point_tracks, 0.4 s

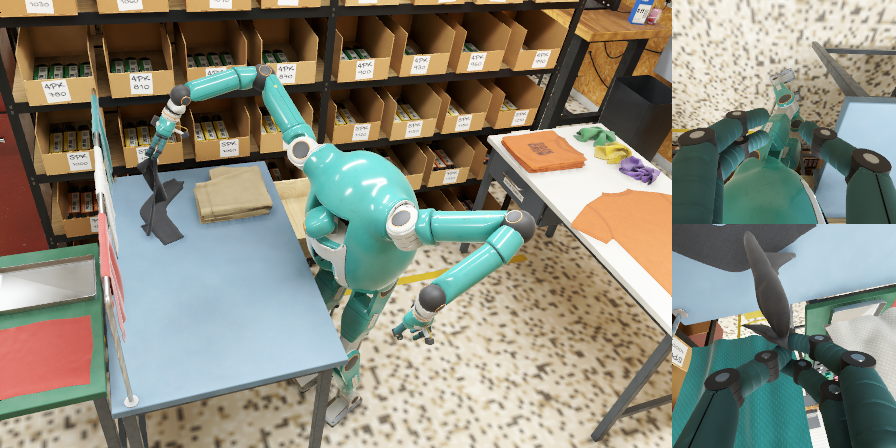R -637 -242 1973, -54 77 33, 27 53 -80, 0, tips 0 -1 144, 12 11 145, -12 -2 146. L 211 325 1683, -17 56 81, -95 13 -29, 27, tips 0 23 146, 12 -21 147, -12 -21 147. Base. Camera 2279, 10 -75 -65
0: (165.1, 123.6, 1.933)
1: (149.7, 151.4, 1.981)
2: (149.8, 153.9, 1.965)
3: (0.000, -0.001, 0.144)
4: (0.012, 0.011, 0.145)
5: (-0.012, -0.002, 0.146)
10: (418.7, 316.2, 1.586)
11: (399.6, 335.3, 1.676)
12: (414.2, 332.3, 1.690)
13: (0.000, 0.023, 0.146)
14: (0.012, -0.021, 0.147)
15: (-0.012, -0.021, 0.147)
base: (0.000, 0.000, 0.000)

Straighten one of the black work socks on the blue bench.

0: (168.4, 120.4, 1.894)
1: (151.8, 149.5, 1.934)
2: (152.8, 152.1, 1.920)
3: (0.000, 0.020, 0.130)
4: (0.012, -0.008, 0.137)
5: (-0.012, -0.020, 0.135)
10: (418.7, 316.1, 1.586)
11: (399.5, 335.3, 1.676)
12: (414.1, 332.3, 1.690)
14: (0.012, -0.021, 0.146)
